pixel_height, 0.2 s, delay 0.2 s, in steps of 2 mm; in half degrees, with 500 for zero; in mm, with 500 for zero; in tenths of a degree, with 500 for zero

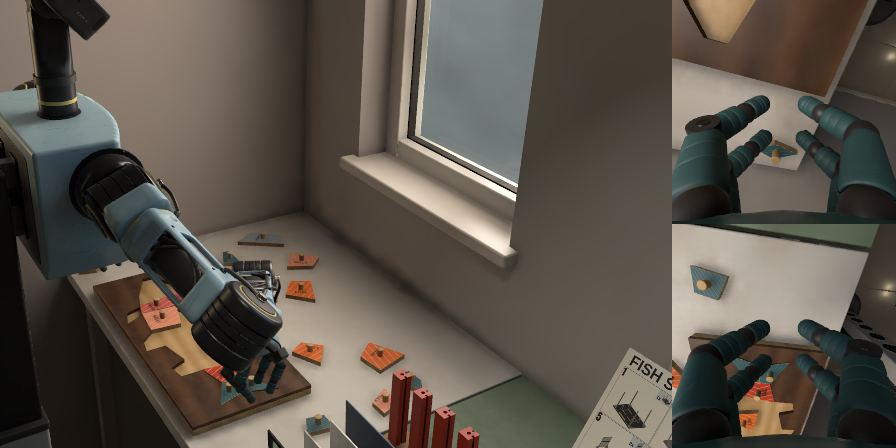R -118 924 1203, 0 100 0, -76 0 -65, 23, tips 19 -20 131, 19 20 131, -19 20 131, -19 -20 131. L -524 982 1751, 0 100 0, -68 0 -73, 23, tips 19 20 131, 19 -20 131, -19 -19 131, -19 20 131. Base. Camera 1872, 1 44 90, 100 -3 0

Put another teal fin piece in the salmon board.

R252385474500500500499i500500500m500500500r500500500 L105260445500500500501t500500500i500500500m500501500r500500500 B444517500
